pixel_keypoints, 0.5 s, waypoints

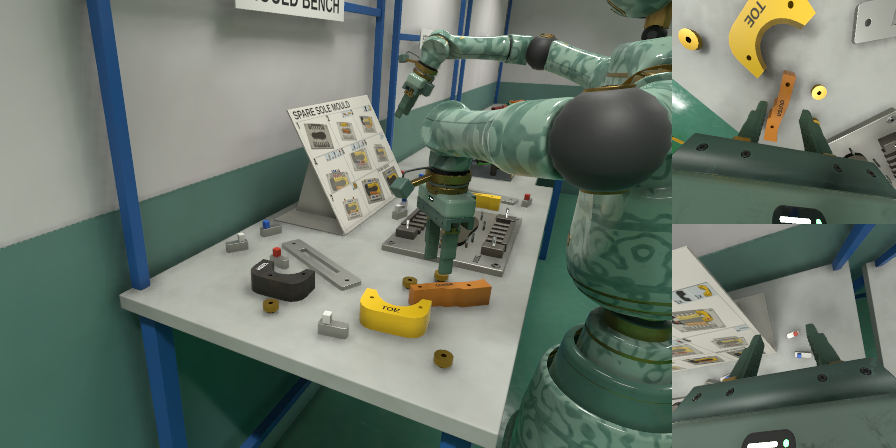R 205 -344 1386, -40 76 52, 47 -32 83, 59. L 169 58 746, -2 93 37, -21 -37 91, 46. Base. Camera 409, 3 -93 -37

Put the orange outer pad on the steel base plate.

R585278500 L604498528589582525605611527 B500500500
